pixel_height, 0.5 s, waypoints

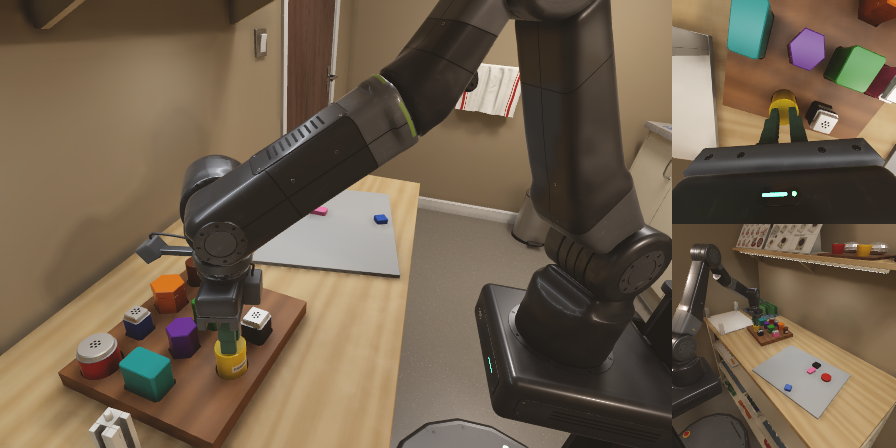R -117 410 370, -1 100 0, -7 0 100, 13. Camera 497, 4 50 87, 100 -8 0

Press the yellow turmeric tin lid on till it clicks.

R229325103500500499500
